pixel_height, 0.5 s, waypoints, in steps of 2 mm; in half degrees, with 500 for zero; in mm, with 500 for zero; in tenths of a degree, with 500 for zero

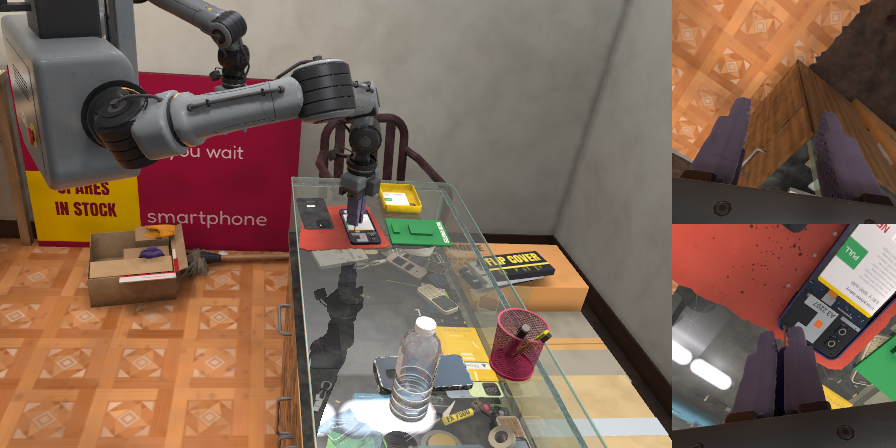R 109 693 1235, 0 100 0, 56 0 83, 9. L -235 662 1649, 0 100 -1, 83 0 56, 50. Base. Camera 1723, 5 50 87, 100 -9 0

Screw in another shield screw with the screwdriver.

R354220512500500500491 L232127531 B500500500
